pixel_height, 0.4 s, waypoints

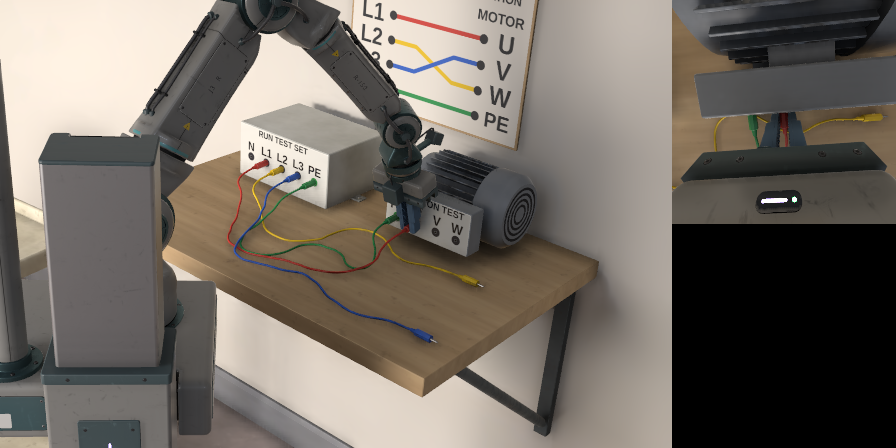R 180 806 1664, 19 96 22, 75 0 -66, 11. Base. Camera 863, 2 44 90, 100 -5 0

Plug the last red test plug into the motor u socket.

R409223057500500500513 B500500500
